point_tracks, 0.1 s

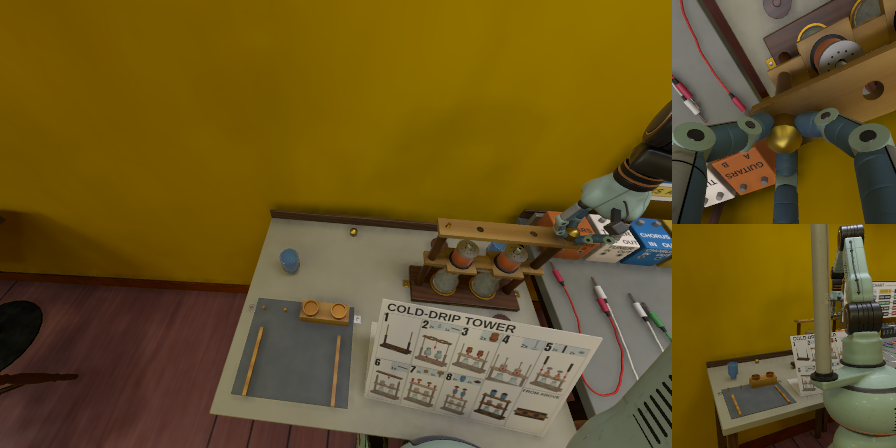R 502 19 582, 0 62 79, -47 -70 55, 18, tips 0 -17 146, 15 9 146, -14 10 146. Base. Head 6 52. Camera 1516, 0 -61 -79
0: (617.4, 191.8, 0.488)
1: (580.3, 238.3, 0.572)
2: (563.5, 225.6, 0.593)
3: (0.000, -0.017, 0.146)
4: (0.015, 0.009, 0.146)
5: (-0.014, 0.010, 0.146)
base: (0.000, 0.000, 0.000)
head: (0.104, 0.908)

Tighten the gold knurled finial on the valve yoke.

0: (618.5, 192.1, 0.486)
1: (575.4, 236.5, 0.574)
2: (569.4, 227.4, 0.588)
3: (0.000, 0.004, 0.134)
4: (-0.011, -0.006, 0.128)
5: (0.009, -0.009, 0.128)
